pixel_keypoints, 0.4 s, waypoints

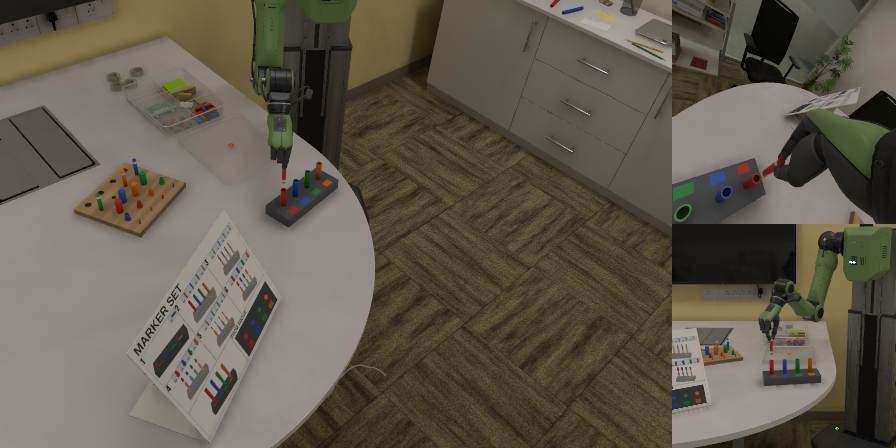R -144 -168 1652, -9 71 70, 8 71 -70, 1, tips 15 34 124, 16 56 125, 6 44 63, -10 42 56. Base. Camera 1247, 8 -71 -70

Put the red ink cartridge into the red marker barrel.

R449358504448408501448412505t501511497i502489496m500500500r500500500
